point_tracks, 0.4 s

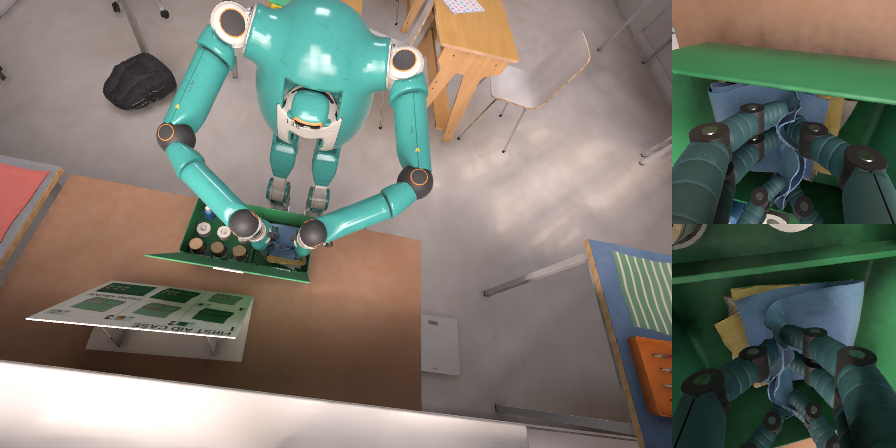R -207 60 1006, 11 26 96, 15 -96 25, 0, tips 0 -9 146, 12 5 148, -12 6 148. L -122 72 1016, -28 21 94, -15 96 -25, 0, tips 0 9 146, 12 -5 147, -12 -6 148. Base. Camera 1028, 18 -43 -89
0: (258.7, 232.9, 0.891)
1: (270.8, 244.5, 1.004)
2: (272.0, 238.5, 1.009)
3: (0.000, -0.009, 0.146)
4: (0.012, 0.005, 0.148)
5: (-0.012, 0.006, 0.148)
10: (304.4, 239.3, 0.903)
11: (297.2, 248.0, 1.013)
12: (298.3, 242.0, 1.018)
13: (0.000, 0.009, 0.146)
14: (0.012, -0.005, 0.147)
15: (-0.012, -0.006, 0.148)
base: (0.000, 0.000, 0.000)

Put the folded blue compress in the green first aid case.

0: (258.4, 235.0, 0.898)
1: (270.5, 246.0, 1.011)
2: (271.9, 239.8, 1.016)
3: (0.000, 0.000, 0.143)
4: (0.012, -0.002, 0.145)
5: (-0.012, -0.002, 0.144)
10: (304.1, 241.0, 0.911)
11: (297.0, 249.0, 1.021)
12: (298.1, 243.0, 1.026)
13: (0.000, -0.002, 0.142)
14: (0.012, 0.003, 0.144)
15: (-0.012, 0.004, 0.144)
